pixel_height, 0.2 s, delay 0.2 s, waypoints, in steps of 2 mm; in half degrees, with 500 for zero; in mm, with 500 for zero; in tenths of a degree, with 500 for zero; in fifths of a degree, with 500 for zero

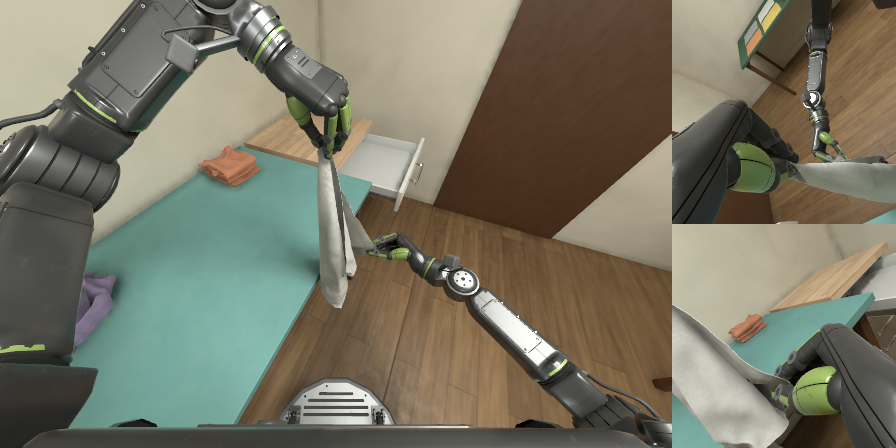R 95 497 354, -96 27 7, 2 -17 99, 0, tips 14 41 125, 21 51 126, 4 51 126, -12 47 121, -28 49 109. L -15 193 340, 17 97 15, -89 8 44, 0, tips 13 -41 124, 21 -50 125, 4 -51 128, -13 -47 122, -28 -49 109. Base. Head 0 48. Camera 1403, 0 74 67, 100 0 0

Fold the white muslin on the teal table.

R373242473506483482500t503519493i499488495m501494497r500500500l500500500 L311137613501484493500t504482493i499510496m501509495r500500500l500499500 B500501499
